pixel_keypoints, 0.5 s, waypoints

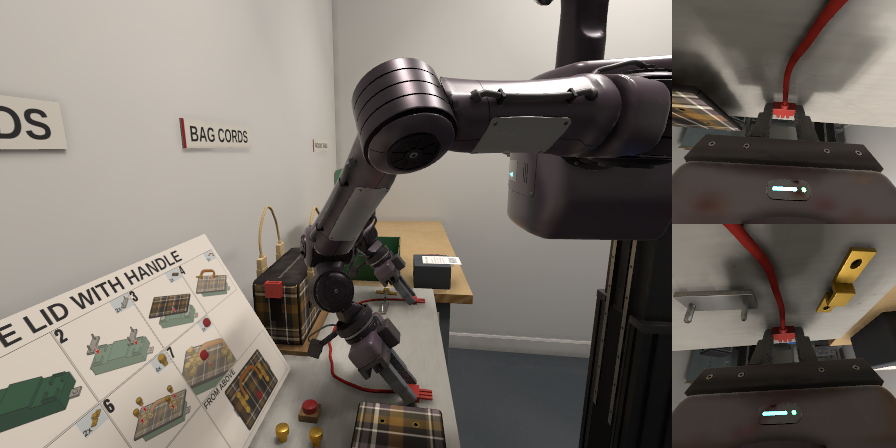R 199 195 958, 62 78 3, 21 -20 96, 31. L 120 273 597, 62 78 3, 21 -21 96, 31. Base. Camera 410, -3 -98 -21

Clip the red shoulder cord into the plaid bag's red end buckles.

R544552500571606515572602484 L524655500568731477568742527 B500500500
